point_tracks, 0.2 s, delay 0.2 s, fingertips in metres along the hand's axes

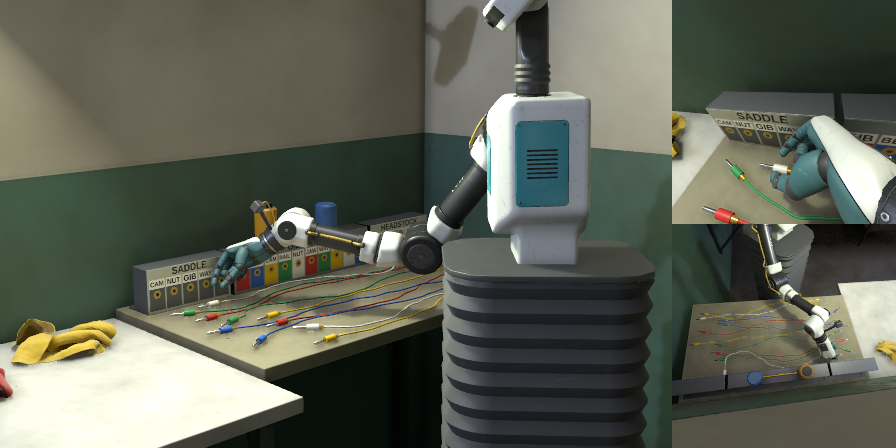R -270 136 2182, -51 80 -31, -65 -12 75, 12, tips 15 28 124, 15 66 125, 6 43 74, -10 40 66, -21 39 60. Base. Camera 1442, -1 -98 -20
0: (246.9, 239.7, 2.220)
1: (223.0, 282.3, 2.170)
2: (215.4, 280.1, 2.194)
3 thumb: (0.015, 0.028, 0.124)
4 index: (0.015, 0.066, 0.125)
5 middle: (0.006, 0.043, 0.074)
6 ring: (-0.010, 0.040, 0.066)
7 little: (-0.021, 0.039, 0.060)
base: (0.000, 0.000, 0.000)

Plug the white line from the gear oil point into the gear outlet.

0: (243.0, 257.7, 2.232)
1: (219.2, 300.5, 2.182)
2: (211.7, 298.1, 2.206)
6 ring: (-0.010, 0.041, 0.066)
